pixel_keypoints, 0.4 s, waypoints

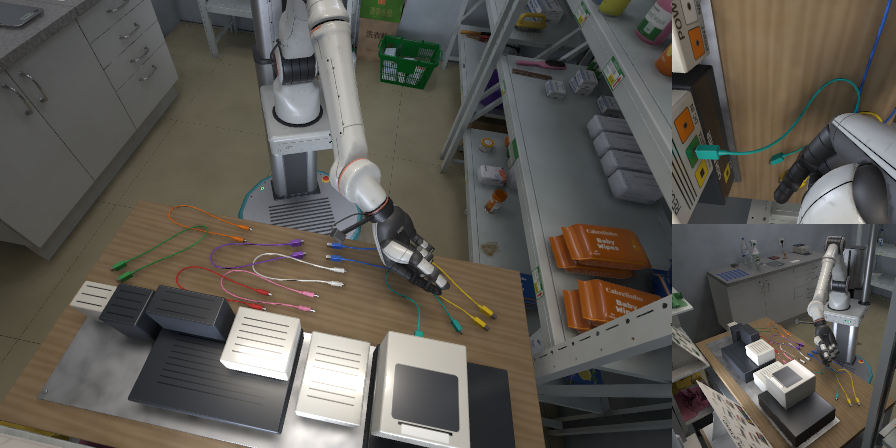R 216 131 711, 74 61 -28, 1 40 92, 11, tips 21 43 177, 23 89 178, 7 62 105, -14 57 94, -30 56 84. Base. Camera 810, 5 -57 -82

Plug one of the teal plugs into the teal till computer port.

R557538502603589502599594502t500500500i501500500m499500500r500500500l500500500 B542562499
